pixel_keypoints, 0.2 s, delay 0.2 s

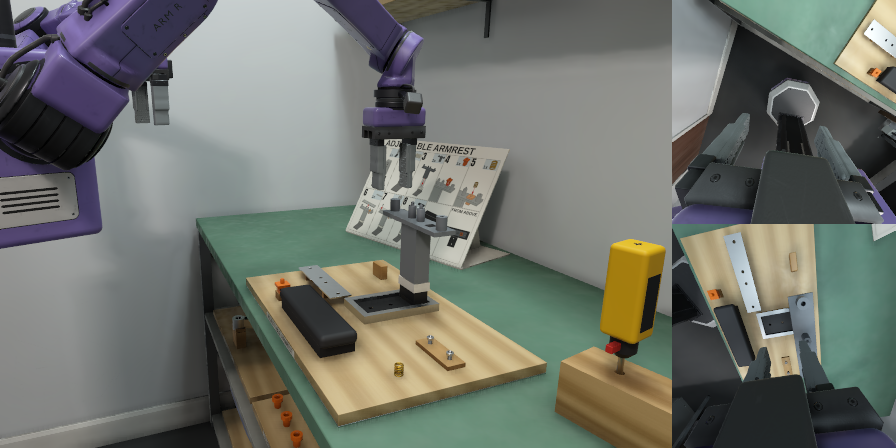R 96 -73 856, 0 97 25, 92 -9 37, 42. L -374 -214 1015, 0 97 24, 64 19 -74, 94. Base. Camera 380, 0 -97 -24

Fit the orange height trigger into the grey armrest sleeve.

R497374527480478526512474525 L311248500 B500500500
